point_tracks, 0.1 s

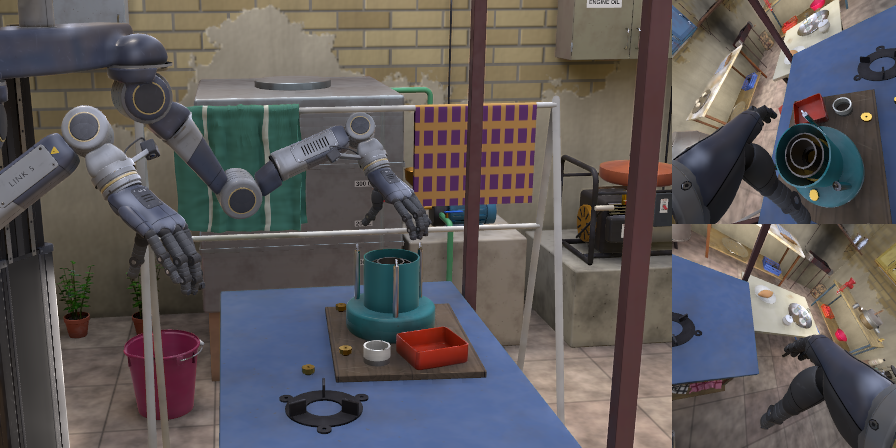R -251 77 1289, 0 97 26, 88 12 -46, 96, tips 15 -12 123, 21 106 124, 4 106 125, -13 107 122, -28 104 102. L 115 19 1903, 1 97 26, -64 -19 74, 96, tips 15 30 111, 21 -125 111, 4 -126 111, -13 -127 108, -29 -120 89. Base. Camera 735, -1 -97 -26
0: (159.1, 196.0, 1.258)
1: (133.0, 270.2, 1.315)
2: (195.6, 281.8, 1.262)
3: (0.015, -0.012, 0.123)
4: (0.021, 0.106, 0.124)
5: (0.004, 0.106, 0.125)
6: (-0.013, 0.107, 0.122)
7: (-0.028, 0.104, 0.102)
10: (388.8, 177.5, 1.872)
11: (370.2, 226.5, 1.946)
12: (407.2, 237.3, 1.860)
13: (0.015, 0.030, 0.111)
14: (0.021, -0.125, 0.111)
15: (0.004, -0.126, 0.111)
16: (-0.013, -0.127, 0.108)
17: (-0.029, -0.120, 0.089)
base: (0.000, 0.000, 0.000)

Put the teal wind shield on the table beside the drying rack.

0: (158.9, 196.0, 1.258)
1: (132.9, 270.2, 1.315)
2: (195.5, 281.8, 1.262)
10: (390.5, 182.1, 1.859)
11: (373.0, 231.0, 1.935)
12: (407.5, 242.8, 1.845)
13: (0.015, 0.032, 0.110)
14: (0.021, -0.125, 0.112)
15: (0.004, -0.125, 0.112)
17: (-0.030, -0.122, 0.087)
